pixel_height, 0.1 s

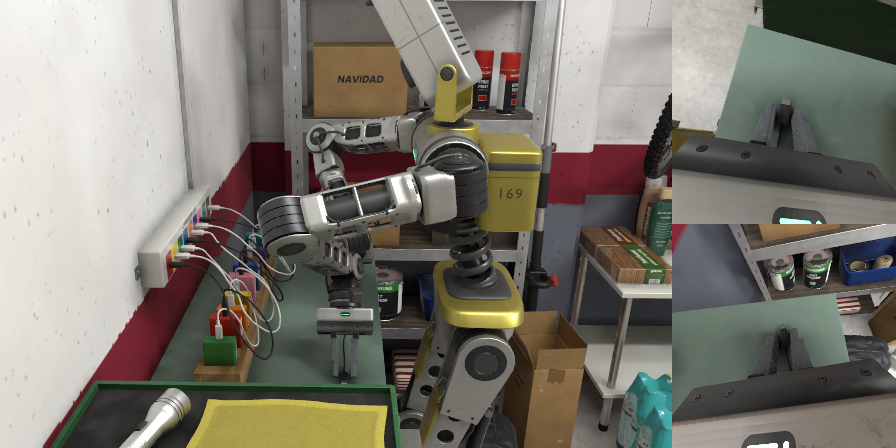R 31 687 1504, -9 64 76, 99 0 12, 18. L 17 687 1003, -2 76 -64, -100 0 3, 24. Base. Camera 703, 0 35 93, 100 0 0

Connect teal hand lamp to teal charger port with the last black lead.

R346263014500500500482 L343370015500500500476
